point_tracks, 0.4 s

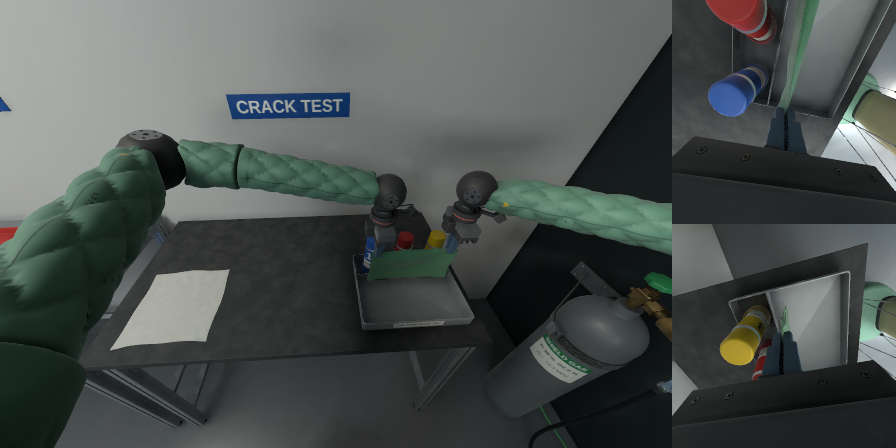R 344 73 718, 0 76 64, 6 64 -76, 2. L 125 83 706, 0 76 64, 6 64 -76, 2. Base. Camera 697, 0 -77 -64
0: (462.8, 216.2, 0.640)
1: (447.7, 244.7, 0.726)
2: (450.8, 250.0, 0.709)
10: (382.2, 219.6, 0.629)
11: (377.9, 253.7, 0.698)
12: (376.5, 248.2, 0.715)
base: (0.000, 0.000, 0.000)

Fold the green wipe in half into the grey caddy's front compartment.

0: (458.8, 224.2, 0.661)
1: (444.4, 250.9, 0.748)
2: (447.5, 256.4, 0.730)
10: (380.7, 227.9, 0.650)
11: (376.7, 260.2, 0.719)
12: (375.2, 254.5, 0.737)
base: (0.000, 0.000, -0.001)
